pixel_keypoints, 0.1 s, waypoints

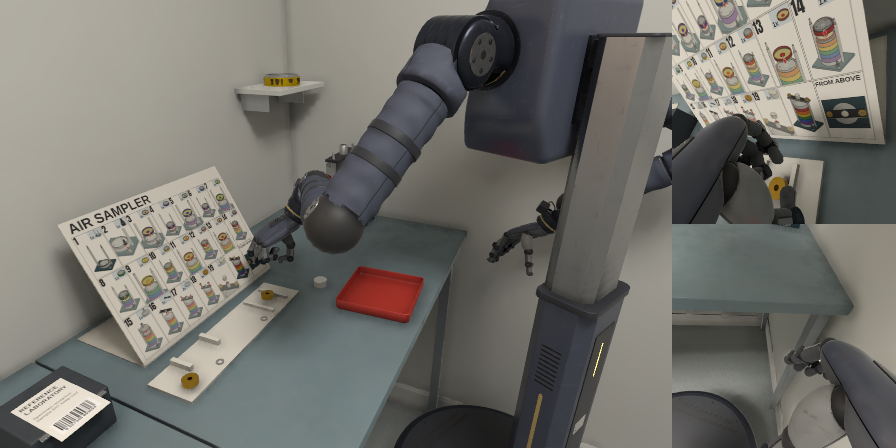R 480 112 1209, -25 96 11, -59 -24 77, 96, tips 15 -12 123, 21 106 124, 4 106 125, -13 107 122, -28 104 102. L -151 98 1046, -1 92 39, 97 -8 21, 14, tips 17 -26 106, 17 -67 107, 6 -43 74, -10 -40 67, -22 -40 60. Camera 572, -1 -92 -40

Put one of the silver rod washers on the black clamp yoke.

R684497499691569500654548500t500500500i500500500m500500500r500500500 L432510451443580454425583451t500500500i500499500m500500501r500500500l500501500
